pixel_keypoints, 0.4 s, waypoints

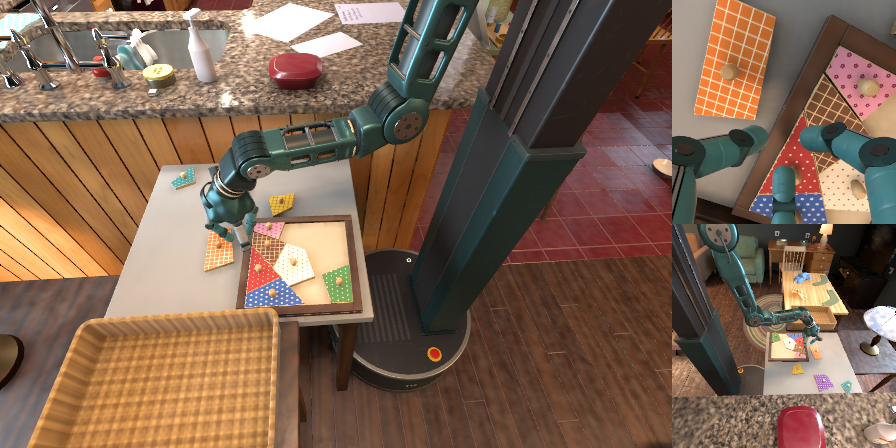R -213 29 741, -2 64 77, 100 3 0, 30, tips 0 -23 152, 20 11 152, -20 12 152. Base. Camera 1414, 2 -63 -77

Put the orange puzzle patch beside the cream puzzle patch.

R360454523363509519388508523t500500500i500500500m500500500
